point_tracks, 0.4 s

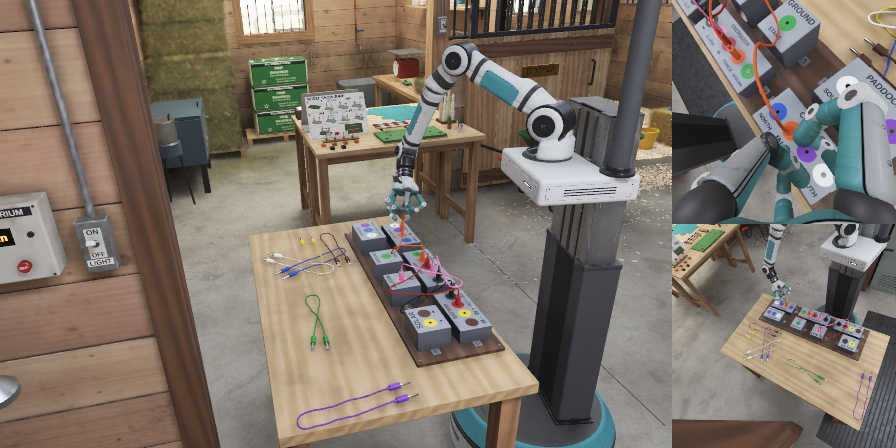R 248 -28 1858, -8 97 -22, -17 20 97, 49, tips 0 28 100, 26 -8 108, 20 28 146, -21 28 147, -26 -8 108. Base. Camera 891, -5 -91 -42
0: (403.6, 184.5, 1.884)
1: (404.9, 213.5, 1.825)
2: (399.4, 217.5, 1.891)
3: (0.000, 0.028, 0.100)
4: (0.026, -0.008, 0.108)
5: (0.020, 0.028, 0.146)
6: (-0.021, 0.028, 0.147)
7: (-0.026, -0.008, 0.108)
base: (0.000, 0.000, 0.000)

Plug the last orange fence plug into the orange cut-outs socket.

0: (402.3, 180.7, 1.847)
1: (405.1, 213.7, 1.820)
2: (398.8, 212.9, 1.887)
